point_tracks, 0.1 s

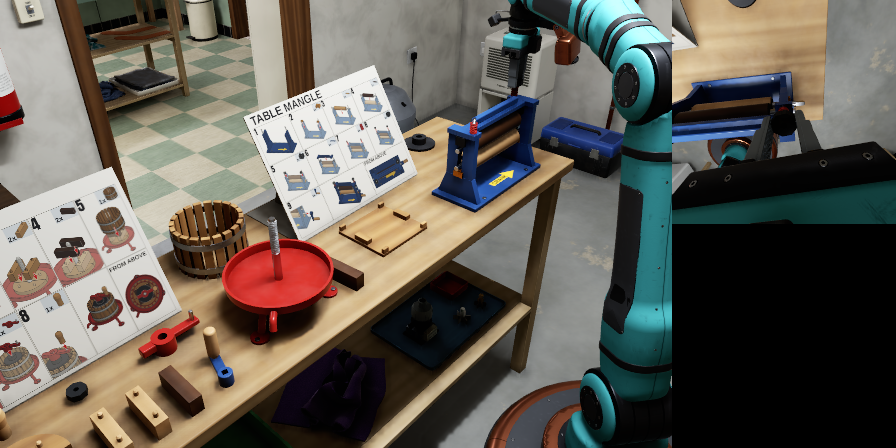R 450 -359 1491, 4 83 55, 62 -45 64, 31. Base. Camera 765, -4 -83 -55
0: (521.3, 30.7, 1.425)
1: (510.6, 82.3, 1.475)
2: (519.2, 76.3, 1.507)
base: (0.000, 0.000, 0.000)

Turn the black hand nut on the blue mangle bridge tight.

0: (521.4, 30.5, 1.425)
1: (509.8, 82.8, 1.471)
2: (520.2, 75.5, 1.510)
